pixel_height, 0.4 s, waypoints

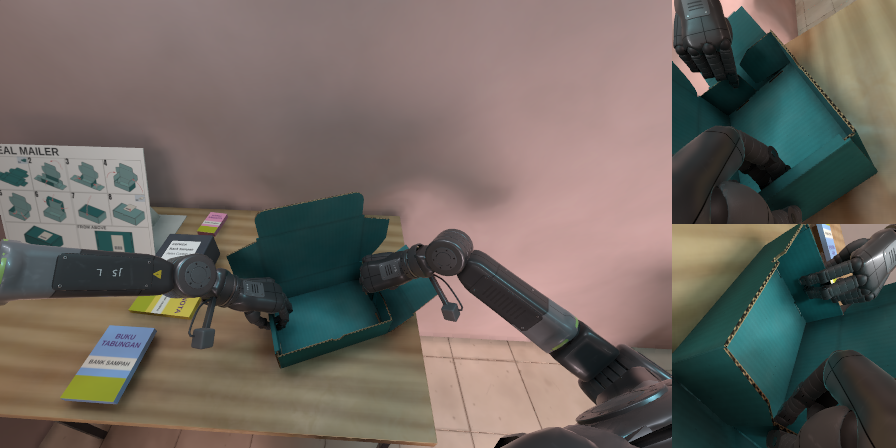R 85 561 392, -11 89 45, -97 0 -23, 0, tips 15 41 123, 17 52 125, 6 45 62, -10 43 56, -22 42 51. L -136 568 299, 0 100 2, -95 0 -30, 4, tips 15 -41 124, 24 -60 125, 6 -60 125, -10 -44 59, -21 -40 56. Base. Camera 612, 0 68 73, 100 0 0

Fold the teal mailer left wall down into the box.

R370286048499500499501t500498500i499503500m500500500r500500500l500500500 L270327036498500500496t502483493i499506498m500507497r500501499l500500498 B500500500
